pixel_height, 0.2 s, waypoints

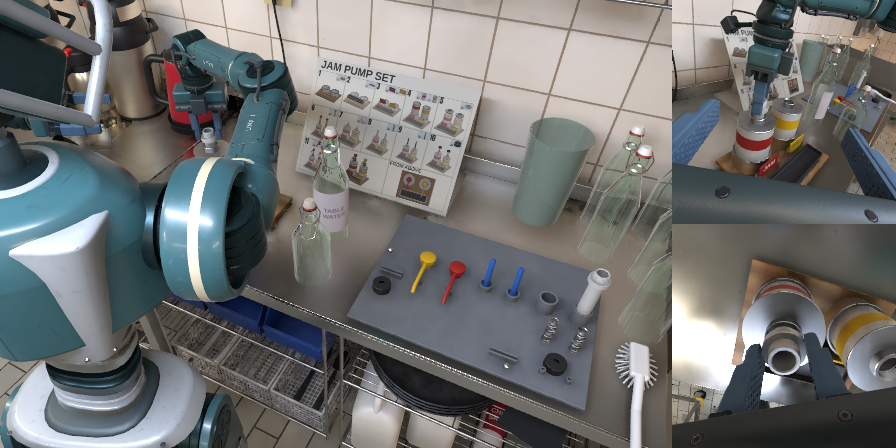R -300 641 1007, 0 100 1, 100 0 6, 36. L -500 546 938, 98 10 16, 16 1 -99, 110. Base. Camera 819, 0 68 73, 100 0 0

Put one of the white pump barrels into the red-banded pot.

R209138163500500500464 L099112273
